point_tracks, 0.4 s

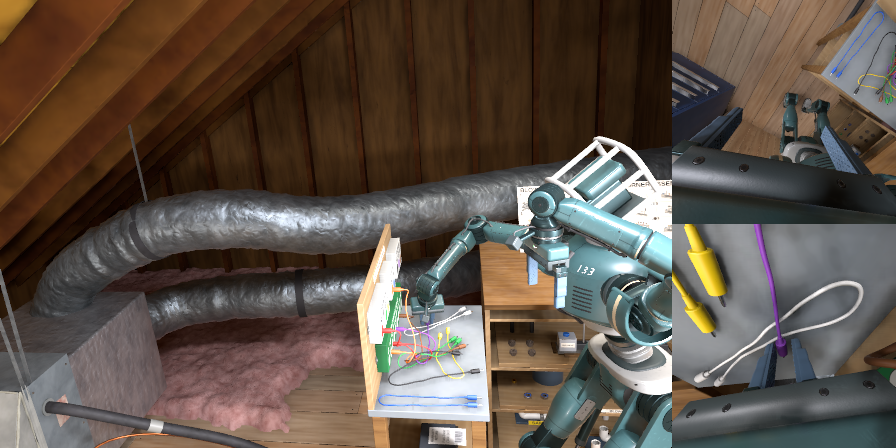R 327 348 2038, 10 69 71, -99 11 4, 22. L 462 146 1248, 11 94 32, -14 -31 94, 110. Base. Camera 1038, -11 -94 -32
0: (426.2, 299.7, 1.952)
1: (431.6, 318.9, 2.037)
2: (419.9, 320.2, 2.039)
10: (544.9, 238.5, 1.209)
11: (530.6, 277.4, 1.309)
12: (559.4, 302.1, 1.187)
base: (0.000, 0.000, 0.000)

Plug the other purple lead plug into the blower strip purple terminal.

0: (426.3, 299.8, 1.953)
1: (431.7, 319.0, 2.038)
2: (419.9, 320.2, 2.040)
10: (544.5, 238.5, 1.209)
11: (530.2, 277.4, 1.309)
12: (559.1, 302.1, 1.187)
